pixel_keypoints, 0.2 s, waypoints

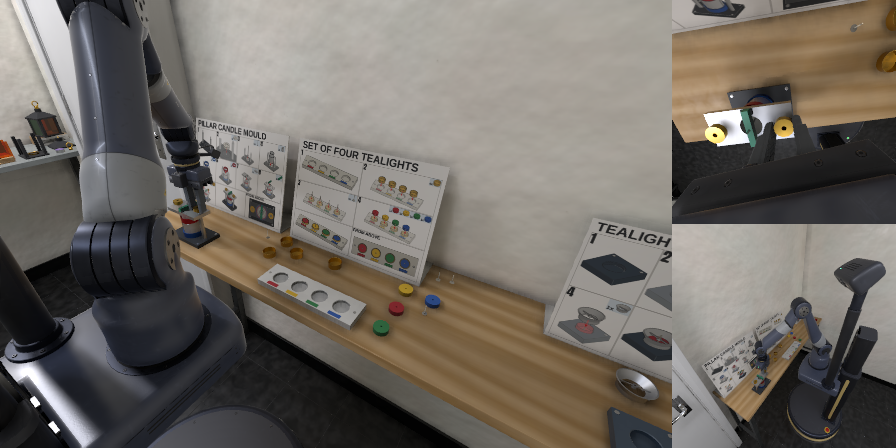R -397 -50 892, -1 86 51, 92 21 -34, 26. Base. Camera 535, 1 -86 -51

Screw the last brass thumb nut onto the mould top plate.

R352413500361471499363475501 B500500500
